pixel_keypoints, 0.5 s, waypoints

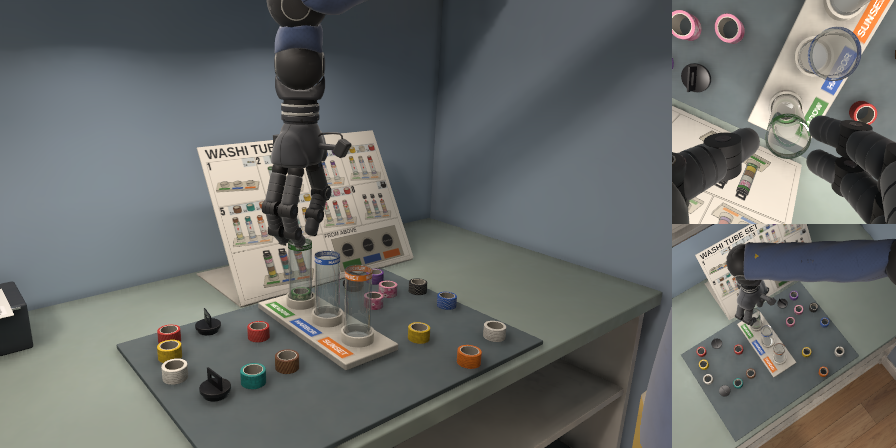R -57 8 952, -1 96 29, -50 25 -83, 39, tips 0 -31 176, 15 29 178, -15 30 178. Base. Camera 442, 1 -96 -29

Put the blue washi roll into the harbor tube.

R489390497498490499479505495t500499500i500502500m500500500 B500501500
